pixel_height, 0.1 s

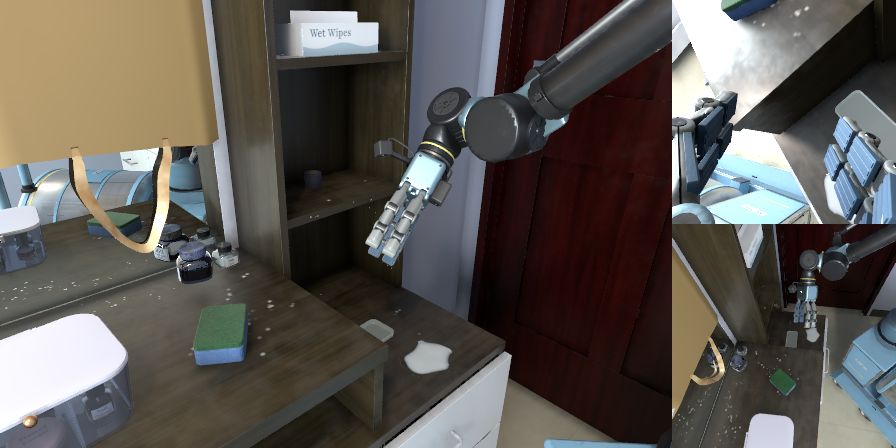R 71 322 648, -51 73 -45, 10 57 81, 87. Camera 557, -1 40 92, 100 2 0

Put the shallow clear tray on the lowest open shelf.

R384258193523475506496
